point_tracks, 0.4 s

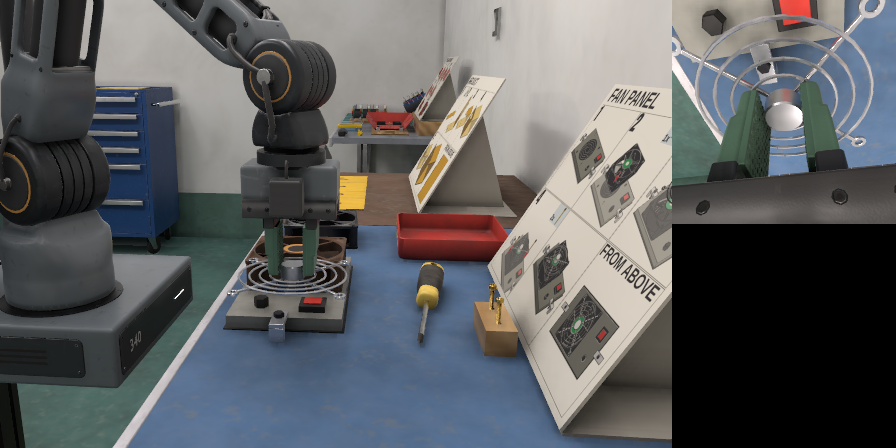R -46 38 653, -1 97 25, 100 2 -6, 25. Base. Camera 288, 1 -97 -25
0: (290.4, 144.9, 0.623)
1: (271.0, 258.0, 0.655)
2: (312.9, 259.1, 0.652)
base: (0.000, 0.000, 0.000)

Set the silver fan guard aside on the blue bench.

0: (285.7, 161.4, 0.563)
1: (268.5, 285.3, 0.594)
2: (306.6, 286.4, 0.592)
